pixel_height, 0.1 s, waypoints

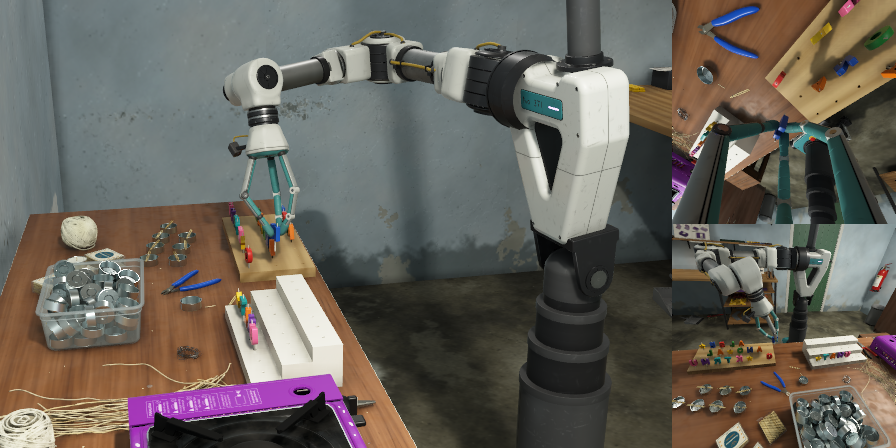R -112 543 1602, 13 94 -31, 89 3 46, 4, tips 0 -15 199, 4 3 199, -5 3 199. Base. Camera 647, 0 31 95, 100 0 0

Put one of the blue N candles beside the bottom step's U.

R274230122500454500499t500510497i488493494m512493494 B500501500
